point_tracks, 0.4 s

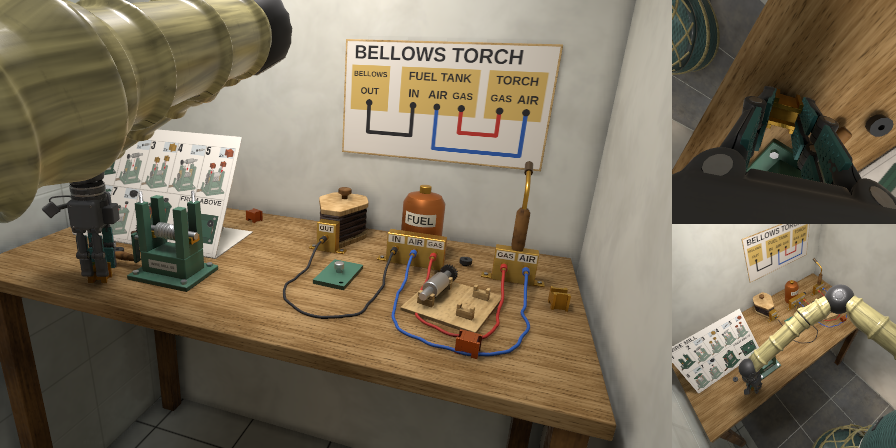R -496 83 1017, -3 94 34, -4 -34 94, 31. Base. Camera 474, 3 -94 -34
0: (89.9, 208.1, 0.976)
1: (92.6, 267.8, 0.993)
2: (102.8, 257.7, 1.041)
base: (0.000, 0.000, 0.000)

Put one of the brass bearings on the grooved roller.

0: (87.3, 194.2, 0.967)
1: (90.7, 253.7, 0.989)
2: (101.1, 246.0, 1.027)
